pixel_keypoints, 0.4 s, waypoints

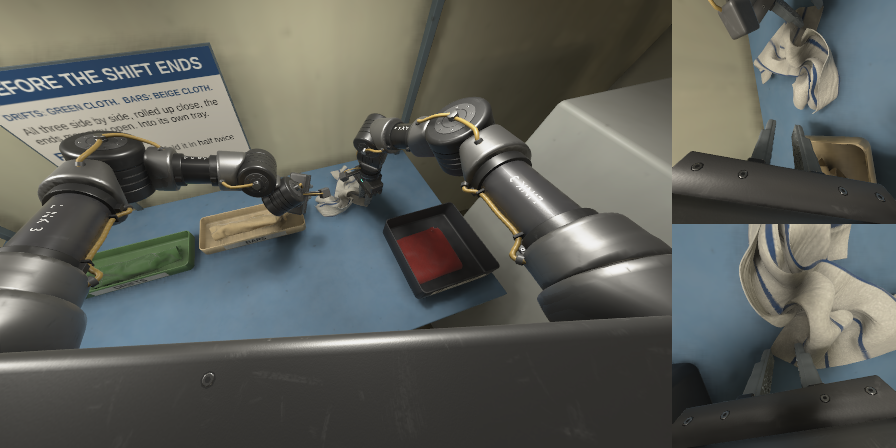R 105 -95 825, -1 53 85, -45 -76 47, 30. L -89 -105 723, 17 -20 97, -17 96 22, 24. Base. Head -3 57. Camera 672, 0 -54 -84

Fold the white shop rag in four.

R532431517 L459454500 B500500500
